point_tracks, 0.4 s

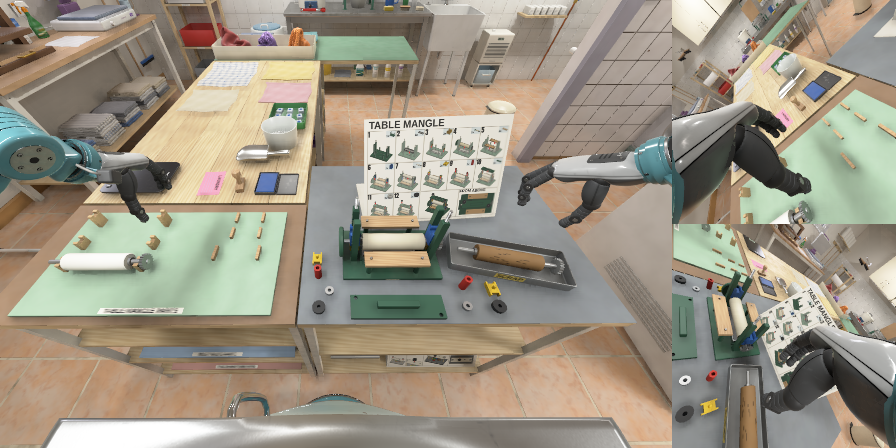R 397 -28 470, 0 64 77, -64 -59 49, 59, tips 15 10 125, 21 83 125, 4 84 126. L -382 -52 520, 0 65 76, 0 76 -65, 80, tips 15 1 124, 21 -94 126, 4 -94 125. Base. Head 0 50. Camera 595, 0 -64 -77
0: (595.3, 154.5, 0.377)
1: (566.7, 220.4, 0.450)
2: (523.1, 197.1, 0.489)
3: (0.015, 0.010, 0.125)
4: (0.021, 0.083, 0.125)
5: (0.004, 0.084, 0.126)
10: (114.5, 148.1, 0.428)
11: (141.2, 215.9, 0.487)
12: (163.8, 182.6, 0.552)
13: (0.015, 0.001, 0.124)
14: (0.021, -0.094, 0.126)
15: (0.004, -0.094, 0.125)
base: (0.000, 0.000, 0.000)
head: (-0.001, 0.874)

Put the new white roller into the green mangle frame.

0: (595.3, 154.5, 0.377)
1: (566.8, 220.5, 0.450)
2: (523.1, 197.1, 0.489)
4: (0.021, 0.084, 0.125)
10: (67.7, 164.6, 0.438)
11: (99.5, 229.1, 0.498)
12: (126.5, 194.8, 0.562)
13: (0.015, 0.001, 0.125)
15: (0.004, -0.095, 0.125)
head: (-0.003, 0.874)
